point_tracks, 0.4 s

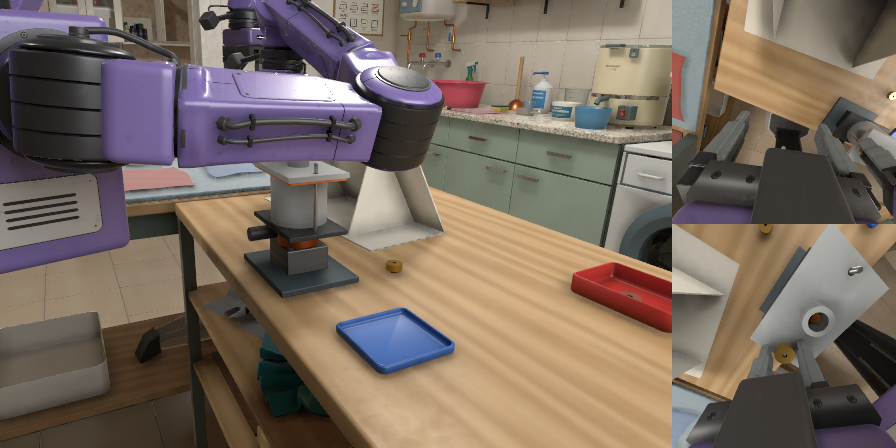R -85 -122 811, -2 95 31, -25 30 -92, 36. L -172 -249 977, -2 95 31, 68 24 -70, 94. Base. Camera 328, 2 -95 -31
0: (281.9, 70.6, 0.774)
1: (288.3, 145.4, 0.837)
2: (276.5, 150.8, 0.786)
10: (244.9, 29.6, 0.940)
11: (263.7, 97.4, 0.937)
12: (231.3, 93.6, 1.017)
base: (0.000, 0.000, 0.000)

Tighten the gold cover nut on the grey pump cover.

0: (281.9, 70.5, 0.774)
1: (284.9, 146.9, 0.820)
2: (280.1, 148.8, 0.802)
10: (244.7, 29.5, 0.940)
11: (263.5, 97.4, 0.937)
12: (231.1, 93.5, 1.017)
